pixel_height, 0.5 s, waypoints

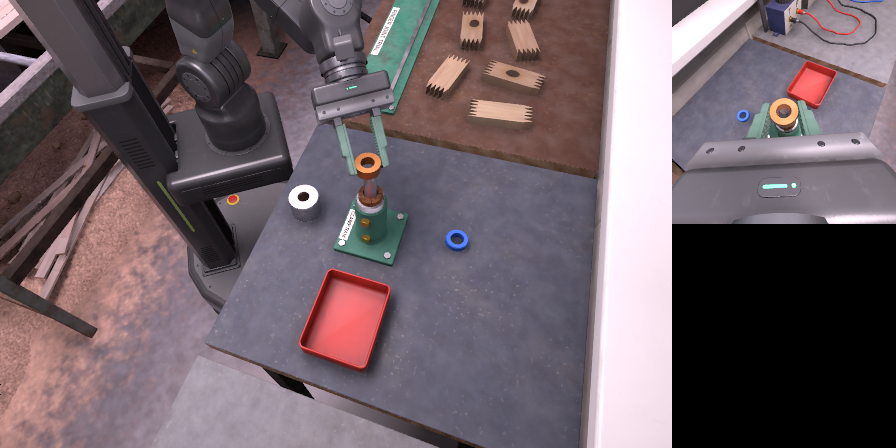R 4 486 406, 20 61 -77, -97 1 -24, 38. Camera 674, -7 85 53, 100 9 0

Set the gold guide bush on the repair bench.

R353164077500500501491
